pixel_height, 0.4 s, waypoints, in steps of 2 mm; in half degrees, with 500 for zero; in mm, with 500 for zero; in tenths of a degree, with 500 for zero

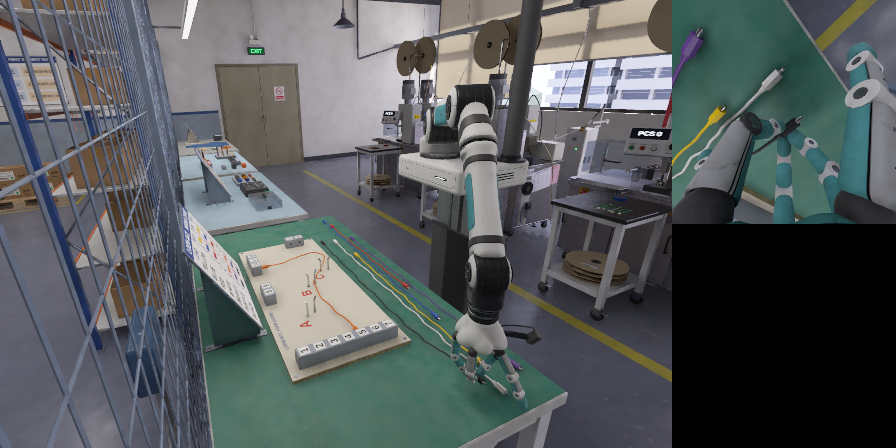R 288 596 607, 0 100 -1, -96 0 -29, 8, tips 0 -11 145, 100 -32 140, 7 10 145, -7 10 145, -99 -32 140. Base. Camera 1443, -1 36 93, 100 4 0

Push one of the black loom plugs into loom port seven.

R475371426500500500492t500516490i491503505m492488491r508487491l505501503 B500500500
